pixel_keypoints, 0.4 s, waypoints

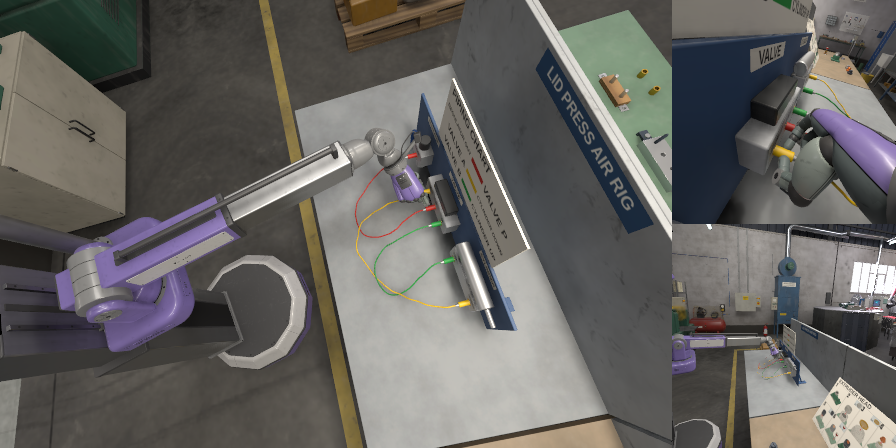R 268 -92 946, 58 15 80, 23 91 -34, 0, tips 16 37 104, 19 58 103, 7 32 70, -8 28 64, -17 31 56. Base. Camera 980, -16 -30 -94

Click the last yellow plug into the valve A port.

R572438501585449502587457502t500499500i500501500m500500500r499500500l500500499 B500500500
